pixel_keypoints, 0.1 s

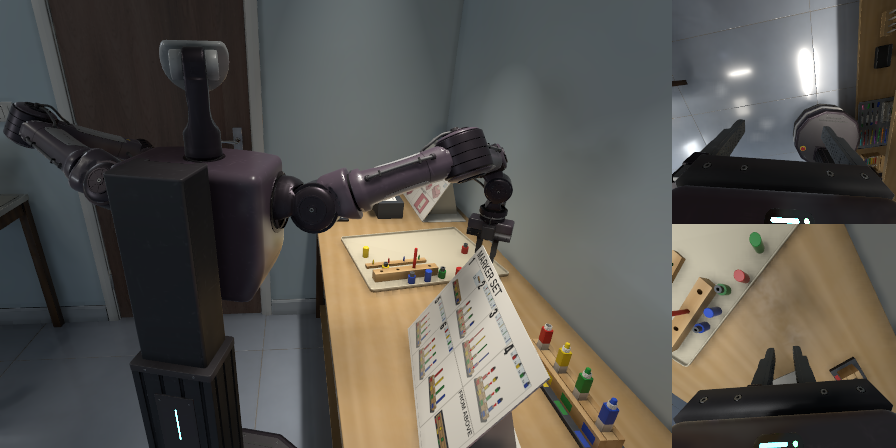R 409 97 1147, -2 91 41, 89 21 -41, 25. L -585 44 1352, -3 91 41, 98 9 -15, 110. Base. Camera 706, 2 -91 -41

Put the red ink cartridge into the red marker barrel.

R636481531621537530636542531 L315468500 B500500500
